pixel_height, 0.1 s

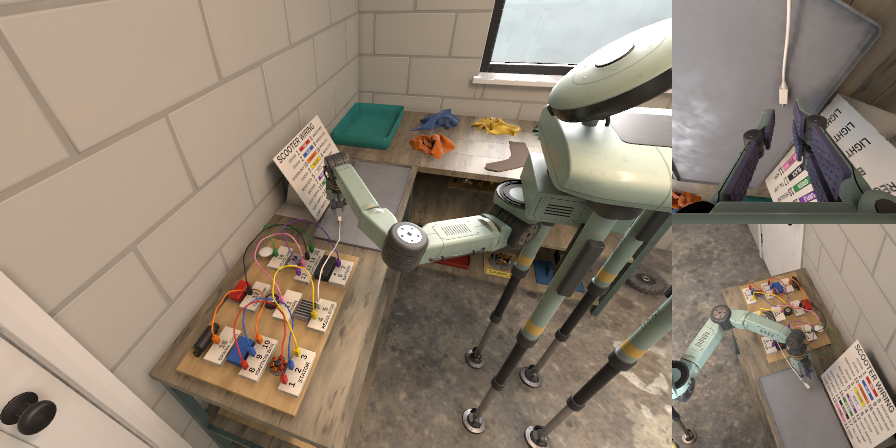R -25 728 961, -2 94 34, -100 -1 -4, 20. Base. Camera 812, -3 64 76, 100 5 0

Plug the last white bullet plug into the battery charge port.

R338207079500500500500 B500500500
